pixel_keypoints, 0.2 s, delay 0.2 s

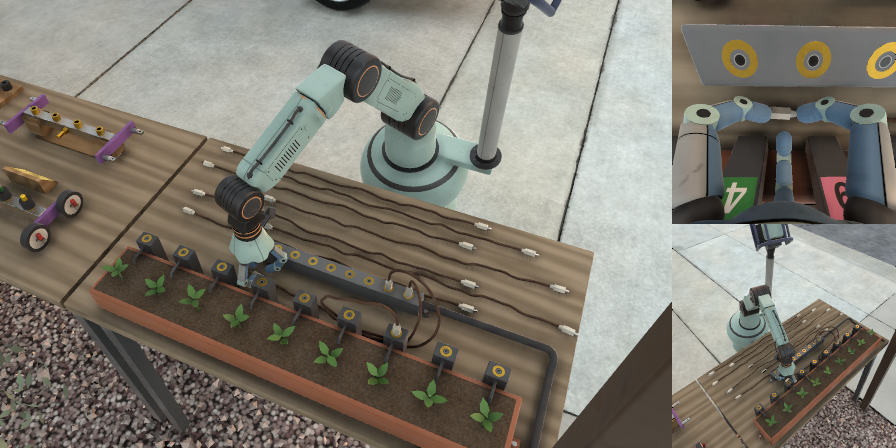R -178 112 1265, 5 64 76, 59 60 -54, 30, tips 0 -23 133, 20 12 133, -20 12 133. Base. Camera 1908, -3 -64 -77

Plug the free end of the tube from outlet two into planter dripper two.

R413522501417561500426579503t500500500i501501500m500500500
